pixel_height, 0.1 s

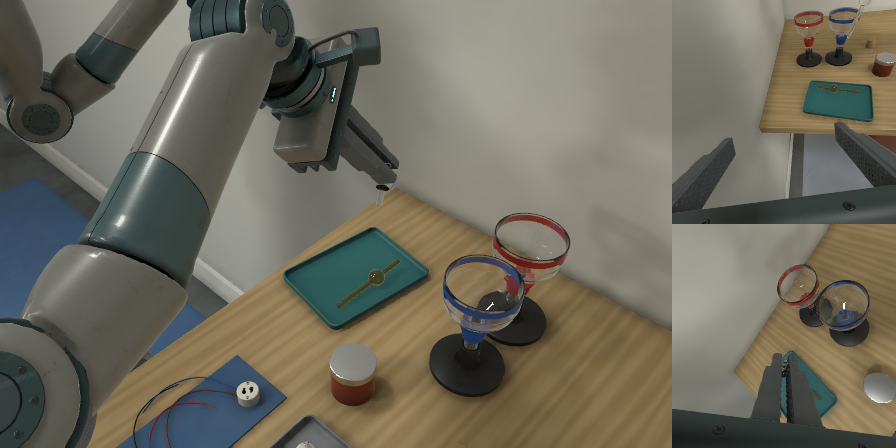R 55 416 593, 52 79 33, -20 49 -85, 7. L -84 488 947, 68 61 -41, -53 1 -85, 128. Camera 690, 0 65 76, 100 0 0

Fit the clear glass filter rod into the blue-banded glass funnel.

R407169288476469490493 L285081202
